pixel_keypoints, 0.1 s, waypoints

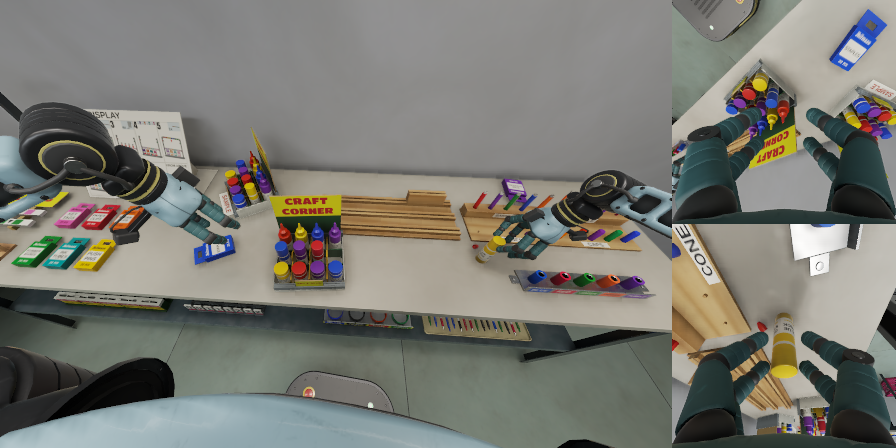R 456 53 602, -33 51 79, -27 75 -60, 33, tips 18 -24 131, 19 26 131, -19 25 131, -19 -24 131. L -230 -1 438, 25 38 89, -76 -50 42, 45, tips 18 31 131, 19 -31 131, -19 -31 131, -19 31 131. Base. Camera 598, 0 -62 -78

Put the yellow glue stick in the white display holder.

R716493500666518494669537506t500507500i500494500m500495500r500505500 L325452500375487497390510503t500501500i500500500r500500500 B500500500
